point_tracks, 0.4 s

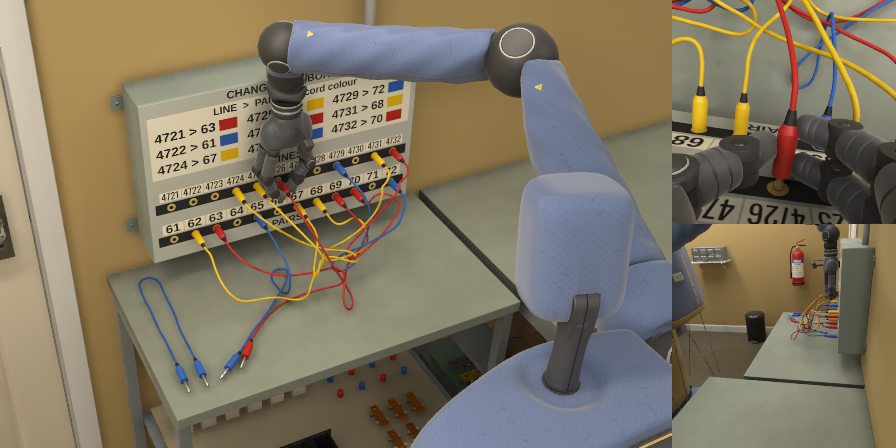R -105 -77 1934, -5 78 62, -84 30 -45, 8, tips 0 -15 176, 15 17 178, -15 15 178. Base. Camera 1312, 3 -80 -60
0: (284.8, 135.9, 1.860)
1: (289.8, 183.1, 1.941)
2: (277.8, 187.1, 1.928)
3: (0.000, -0.015, 0.176)
4: (0.015, 0.017, 0.178)
5: (-0.015, 0.015, 0.178)
base: (0.000, 0.000, 0.000)

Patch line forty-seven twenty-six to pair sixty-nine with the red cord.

0: (285.4, 137.4, 1.857)
1: (288.2, 184.4, 1.938)
2: (279.7, 187.2, 1.929)
3: (0.000, -0.010, 0.174)
4: (0.015, 0.013, 0.177)
5: (-0.015, 0.011, 0.177)
